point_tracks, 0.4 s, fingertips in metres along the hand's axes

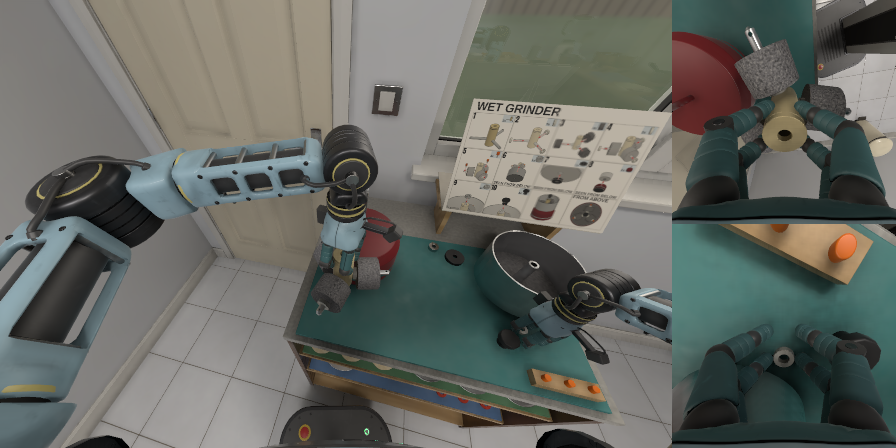R 481 276 556, 1 72 70, -98 14 -12, 22, tips 19 -19 131, 19 19 131, -19 20 131, -19 -21 131. L 15 70 446, 0 68 73, -39 67 -63, 18, tips 19 18 130, 19 -17 130, -19 -16 130, -19 16 130. Base. Camera 1444, 0 -68 -73
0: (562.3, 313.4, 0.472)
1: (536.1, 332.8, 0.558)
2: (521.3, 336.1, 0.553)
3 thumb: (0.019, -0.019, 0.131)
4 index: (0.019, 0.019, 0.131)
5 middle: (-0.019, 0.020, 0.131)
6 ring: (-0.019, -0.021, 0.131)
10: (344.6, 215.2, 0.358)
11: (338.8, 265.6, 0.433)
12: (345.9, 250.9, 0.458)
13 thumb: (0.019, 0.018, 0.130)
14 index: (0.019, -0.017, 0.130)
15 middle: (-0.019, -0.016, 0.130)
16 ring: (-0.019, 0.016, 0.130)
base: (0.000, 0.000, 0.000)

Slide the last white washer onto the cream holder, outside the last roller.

0: (562.0, 313.4, 0.472)
1: (534.8, 333.2, 0.558)
2: (522.3, 335.9, 0.554)
3 thumb: (0.019, -0.015, 0.130)
4 index: (0.019, 0.016, 0.130)
5 middle: (-0.019, 0.016, 0.130)
6 ring: (-0.019, -0.016, 0.130)
10: (344.8, 213.2, 0.354)
11: (340.4, 261.3, 0.434)
12: (344.7, 252.4, 0.449)
13 thumb: (0.017, -0.008, 0.116)
14 index: (0.027, 0.022, 0.103)
15 middle: (-0.011, 0.021, 0.105)
16 ring: (-0.011, -0.021, 0.105)
